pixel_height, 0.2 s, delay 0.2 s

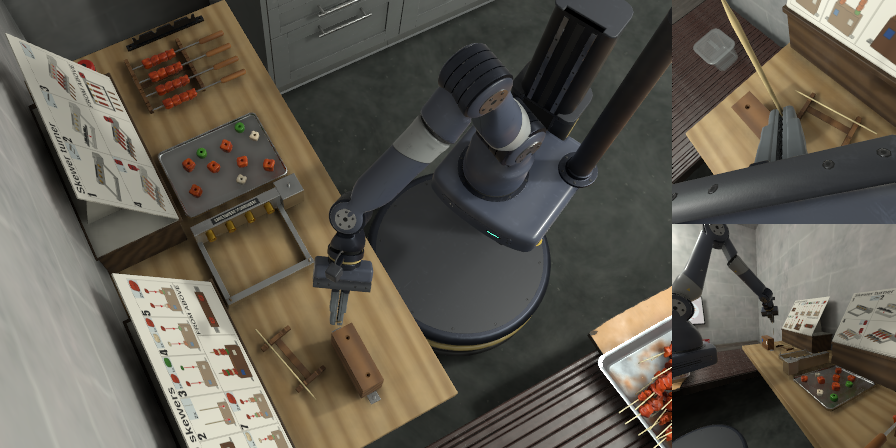R 23 1400 393, -11 71 -70, -99 -9 6, 3. Base. Camera 1621, 1 92 39, 100 -2 0

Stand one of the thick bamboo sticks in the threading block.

R348314228477512496497 B500500500
